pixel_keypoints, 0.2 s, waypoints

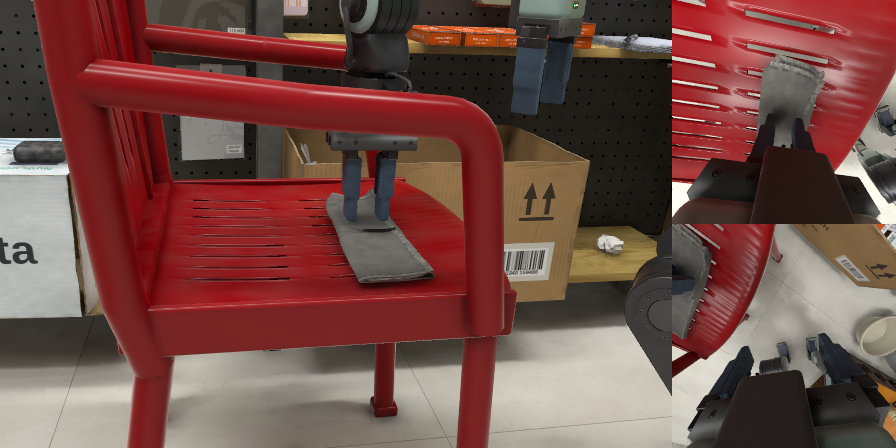R 247 -153 780, -4 94 35, 57 -26 78, 94. L 35 -19 744, -4 94 34, 98 -2 18, 26. Camera 660, 4 -94 -35

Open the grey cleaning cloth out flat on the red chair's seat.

R717155500 L535332504547485504508486504
